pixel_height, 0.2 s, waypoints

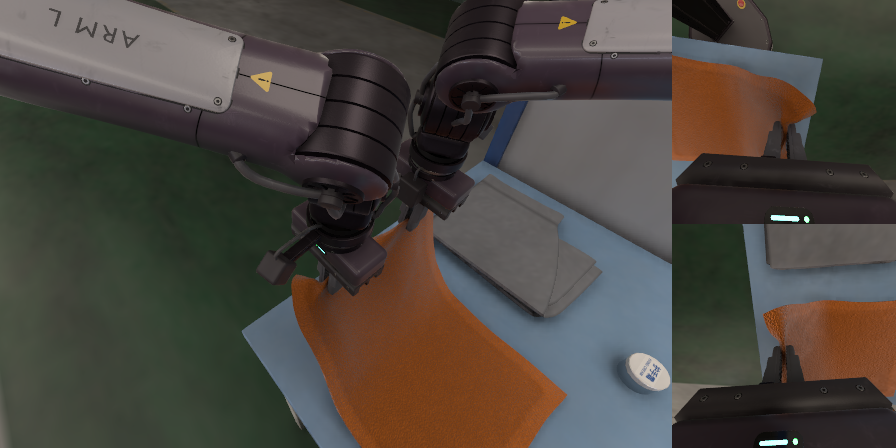R 117 395 352, -7 99 8, 68 11 -73, 6. L -7 394 240, -8 99 7, -66 -11 74, 7. Base. Head 0 49. Camera 577, 0 75 66, 100 0 0

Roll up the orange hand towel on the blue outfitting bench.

R410213197500500500501 L326274198500500500501 B499500500
